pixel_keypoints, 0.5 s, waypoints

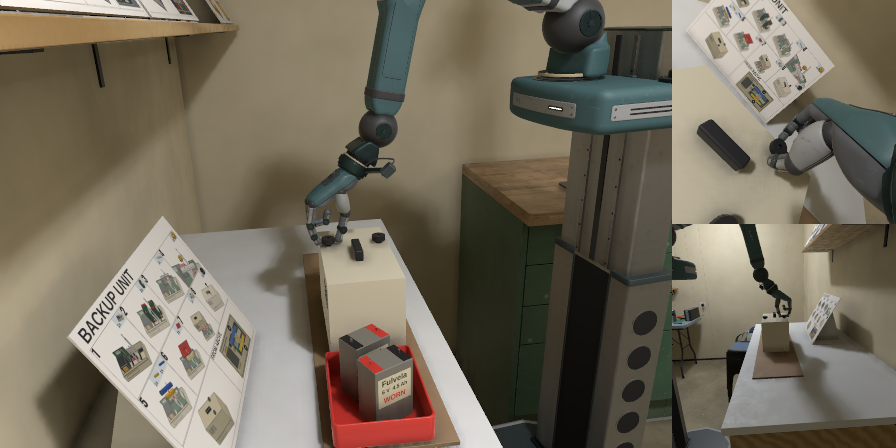R -16 27 1085, 4 94 34, -97 12 -21, 15, tips 14 26 125, 16 68 125, 7 45 69. Camera 587, -5 -94 -35

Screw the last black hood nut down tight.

R488432500496518499487519502t488513499i512488499m500500499
